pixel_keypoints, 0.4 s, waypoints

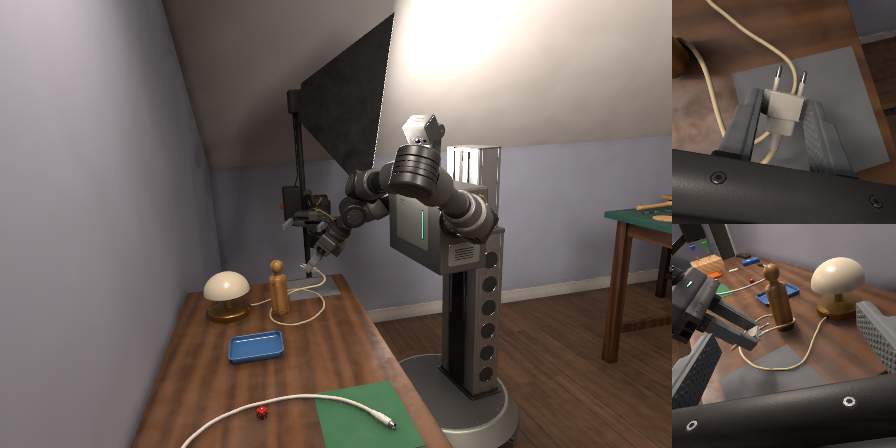R -110 12 1331, -27 31 -91, -96 -2 27, 110. L -74 123 1197, -58 76 30, 24 -19 95, 34. Camera 488, -5 -97 -24

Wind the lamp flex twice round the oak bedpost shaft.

R477488500484505500447503500 L521511422497559413495563439
